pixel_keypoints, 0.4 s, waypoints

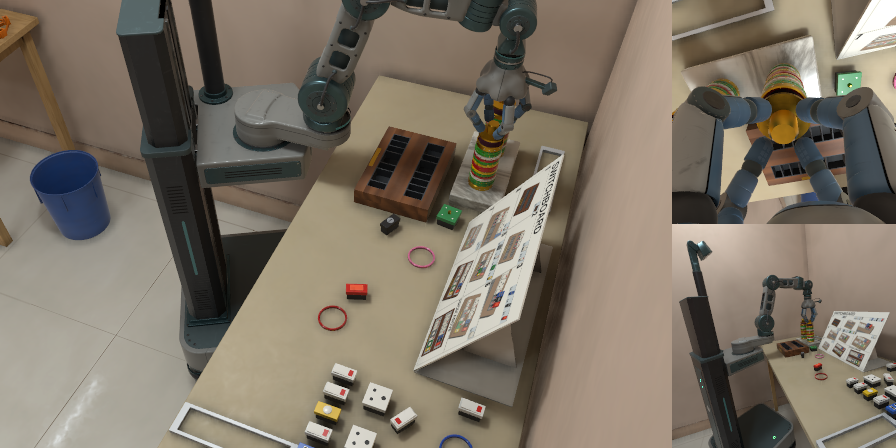R 346 -219 1443, 0 67 74, -99 12 -11, 38, tips 0 -29 157, 28 0 157, 0 28 157, -29 0 157. Base. Camera 1134, 0 -67 -74

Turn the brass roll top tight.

R667259482677326486634335481t500480500i521500500m500521500r480500500
